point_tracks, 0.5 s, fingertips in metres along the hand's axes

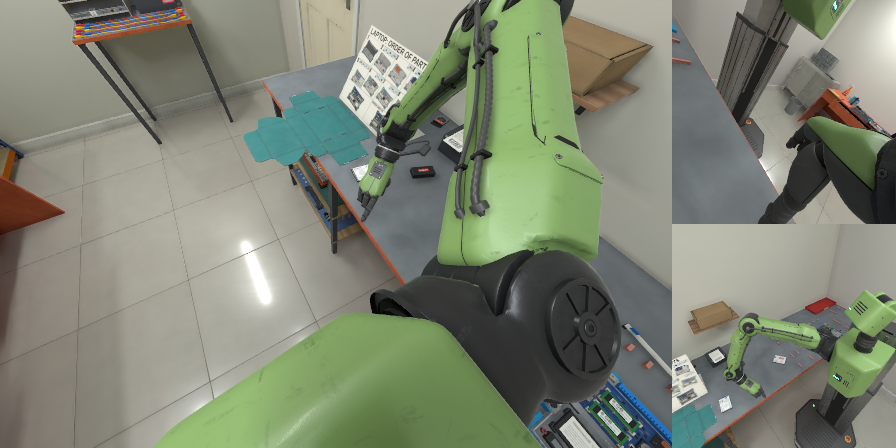R 106 -54 670, -3 56 83, -54 69 -48, 70, tips 15 -12 123, 15 102 125, 6 43 75, -10 40 66. Base. Camera 623, 0 -51 -86
0: (379.2, 174.3, 0.571)
1: (378.4, 194.7, 0.692)
2: (364.1, 214.8, 0.649)
3 thumb: (0.015, -0.012, 0.123)
4 index: (0.015, 0.102, 0.125)
5 middle: (0.006, 0.043, 0.075)
6 ring: (-0.010, 0.040, 0.066)
base: (0.000, 0.000, 0.000)

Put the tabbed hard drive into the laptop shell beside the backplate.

0: (379.3, 174.3, 0.570)
1: (378.4, 194.8, 0.692)
2: (364.1, 214.9, 0.648)
3 thumb: (0.015, -0.011, 0.123)
4 index: (0.015, 0.106, 0.123)
5 middle: (0.006, 0.044, 0.075)
6 ring: (-0.009, 0.040, 0.066)
base: (0.103, 0.002, 0.048)
